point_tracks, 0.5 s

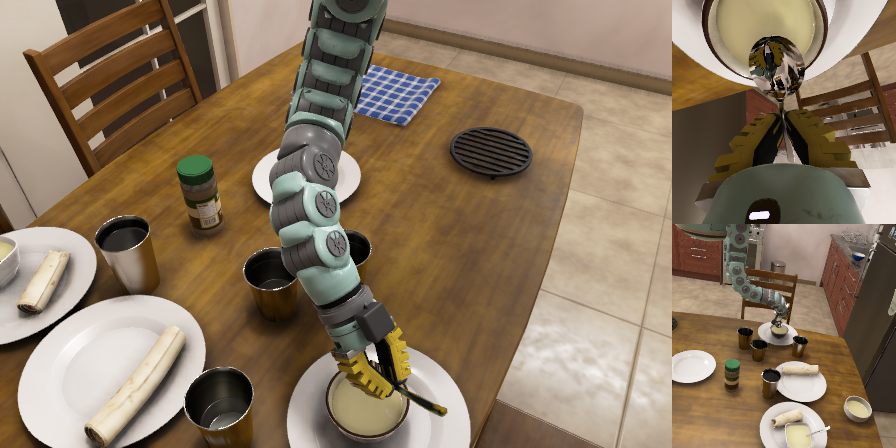R 63 192 689, 47 87 16, 73 -49 49, 2. Camera 754, -1 -73 -69
0: (340.3, 296.6, 0.669)
1: (379.7, 384.4, 0.683)
2: (392.1, 373.2, 0.694)

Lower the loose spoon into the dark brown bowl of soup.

0: (335.5, 315.8, 0.692)
1: (377.4, 400.4, 0.701)
2: (388.2, 390.3, 0.711)
